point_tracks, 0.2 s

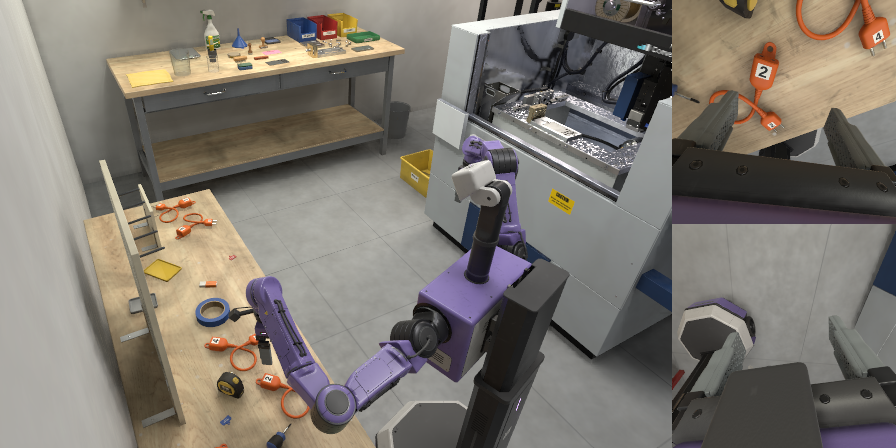R 524 -121 2004, -2 81 59, 70 -41 59, 94. L -183 344 1399, 1 80 59, 13 -59 80, 94. Base. Camera 1240, 2 -81 -59
0: (469.8, 167.2, 1.933)
1: (456.7, 198.5, 1.970)
2: (472.0, 188.0, 2.037)
10: (266.4, 315.3, 1.328)
11: (274.8, 329.4, 1.445)
12: (265.5, 361.2, 1.354)
base: (0.000, 0.000, 0.000)

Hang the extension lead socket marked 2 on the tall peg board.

10: (266.3, 325.0, 1.306)
11: (274.0, 338.9, 1.422)
12: (259.9, 370.7, 1.332)
